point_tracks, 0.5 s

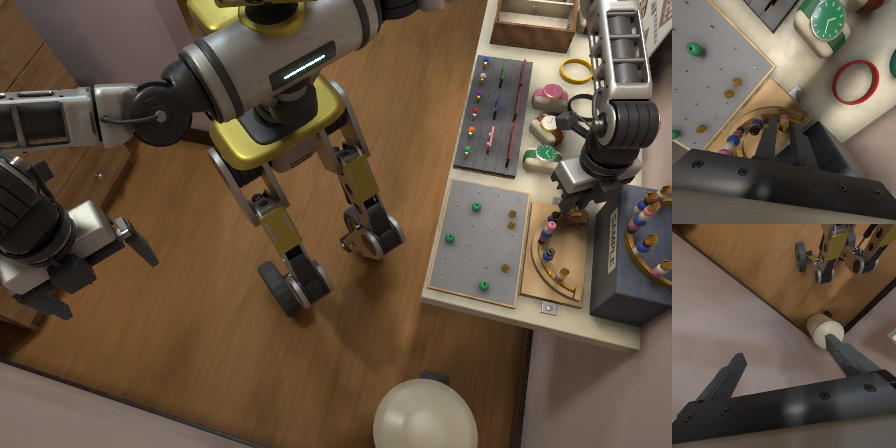R -290 74 606, 9 47 88, 82 -53 20, 110. L 409 -35 825, 9 47 88, 97 -25 4, 19. Base. Camera 812, -9 -47 -88
0: (47.2, 239.7, 0.501)
1: (57.3, 311.0, 0.593)
2: (151.8, 253.5, 0.619)
10: (600.2, 162.3, 0.719)
11: (583.2, 200.0, 0.826)
12: (561.9, 205.7, 0.824)
base: (0.000, 0.000, 0.000)

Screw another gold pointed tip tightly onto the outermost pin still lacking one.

0: (47.1, 239.8, 0.501)
1: (57.3, 311.1, 0.593)
2: (151.7, 253.6, 0.619)
10: (600.3, 162.4, 0.719)
11: (577.4, 194.9, 0.831)
12: (567.6, 211.0, 0.818)
